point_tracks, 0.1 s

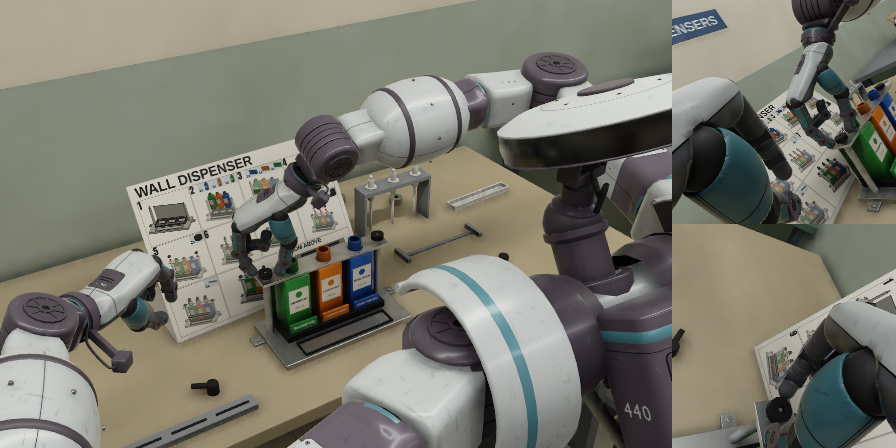R -124 76 1253, 4 84 53, -100 -2 10, 14, tips 21 34 153, 23 83 155, 9 54 86. L -259 122 1073, 20 40 89, -26 90 -35, 4, tips 21 -41 153, 24 -76 155, 8 -54 93. Base. Camera 1671, -2 -85 -52
0: (258.1, 207.6, 1.189)
1: (274.2, 266.4, 1.251)
2: (255.1, 265.9, 1.255)
3: (0.021, 0.034, 0.153)
4: (0.023, 0.083, 0.155)
5: (0.009, 0.054, 0.086)
10: (125.4, 277.6, 0.966)
11: (159.7, 311.8, 1.069)
12: (165.1, 296.7, 1.077)
13: (0.021, -0.041, 0.153)
14: (0.024, -0.076, 0.155)
15: (0.008, -0.054, 0.093)
base: (0.000, 0.000, 0.000)

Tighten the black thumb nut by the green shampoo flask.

0: (257.5, 207.1, 1.192)
1: (273.0, 264.6, 1.257)
2: (253.9, 267.4, 1.252)
5: (0.009, 0.054, 0.088)
10: (125.2, 277.7, 0.966)
11: (159.6, 312.0, 1.069)
12: (165.1, 296.7, 1.078)
14: (0.023, -0.076, 0.155)
